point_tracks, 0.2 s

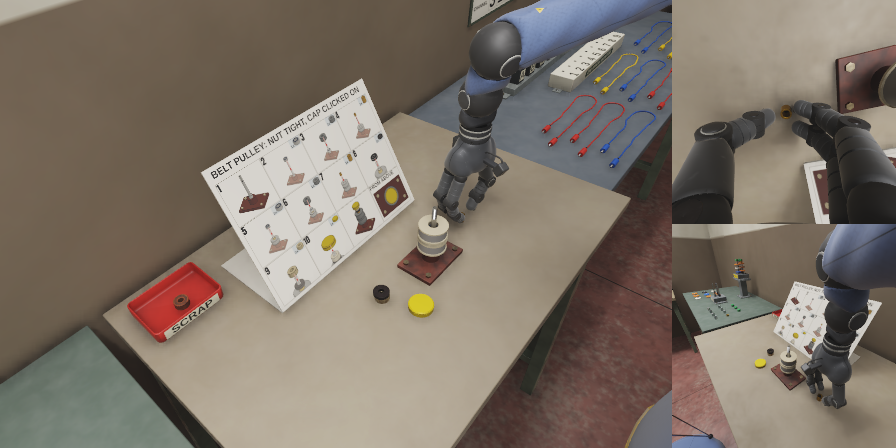R 276 -38 1057, 6 73 68, -86 39 -34, 22, tips 0 -23 176, 15 22 178, -15 22 178. Base. Camera 743, -7 -74 -67
0: (469.6, 159.8, 0.975)
1: (470.1, 201.7, 1.064)
2: (455.1, 209.0, 1.049)
3: (0.000, -0.023, 0.176)
4: (0.015, 0.022, 0.178)
5: (-0.015, 0.022, 0.178)
base: (0.000, 0.000, 0.000)

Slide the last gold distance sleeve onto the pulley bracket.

0: (469.1, 165.2, 0.984)
1: (469.3, 206.4, 1.072)
2: (454.8, 213.5, 1.058)
3: (0.000, -0.021, 0.176)
4: (0.015, 0.020, 0.178)
5: (-0.015, 0.020, 0.178)
